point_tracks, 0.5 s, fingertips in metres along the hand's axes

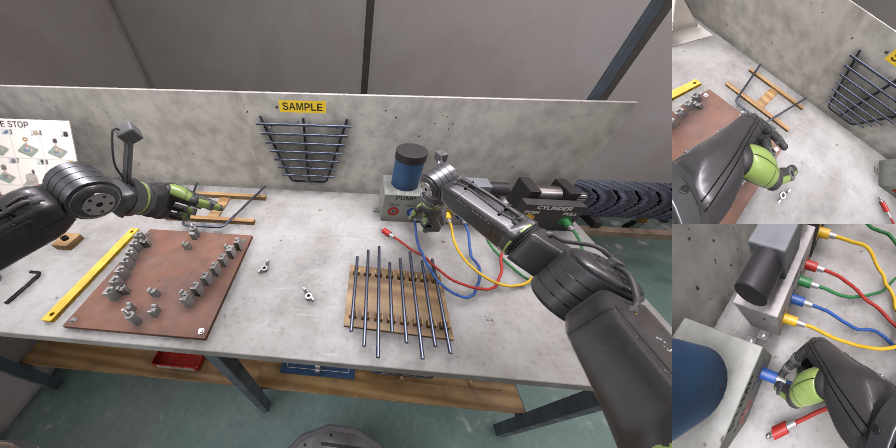R 240 -16 748, -42 25 87, 86 41 30, 0, tips 15 38 123, 16 59 126, 7 45 62, -10 43 56, -22 42 51. L -278 -44 559, 73 23 65, 60 25 -76, 14, tips 15 -26 125, 15 -67 125, 7 -43 74, -10 -40 66, -21 -39 60. Base. Camera 552, 0 -73 -69
0: (445.8, 205.4, 0.643)
1: (411.3, 216.4, 0.745)
2: (416.4, 219.1, 0.751)
3 thumb: (0.015, 0.038, 0.123)
4 index: (0.016, 0.059, 0.126)
5 middle: (0.007, 0.045, 0.062)
6 ring: (-0.010, 0.043, 0.056)
7 little: (-0.022, 0.042, 0.051)
10: (148.6, 186.9, 0.482)
11: (214.6, 205.3, 0.546)
12: (211.2, 202.5, 0.572)
13 thumb: (0.015, -0.026, 0.125)
14 index: (0.015, -0.067, 0.125)
15 middle: (0.007, -0.043, 0.074)
16 ring: (-0.010, -0.040, 0.066)
17 little: (-0.021, -0.039, 0.060)
base: (0.000, 0.000, 0.000)

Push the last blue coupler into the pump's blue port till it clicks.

0: (447.4, 204.0, 0.617)
1: (411.1, 216.3, 0.719)
2: (419.9, 220.1, 0.728)
3 thumb: (0.014, 0.026, 0.124)
4 index: (0.014, 0.070, 0.125)
5 middle: (0.007, 0.044, 0.067)
6 ring: (-0.010, 0.041, 0.059)
7 little: (-0.022, 0.041, 0.052)
10: (148.3, 187.0, 0.481)
11: (214.3, 205.3, 0.545)
12: (211.0, 202.5, 0.571)
17 little: (-0.022, -0.039, 0.059)
base: (0.000, 0.000, -0.001)
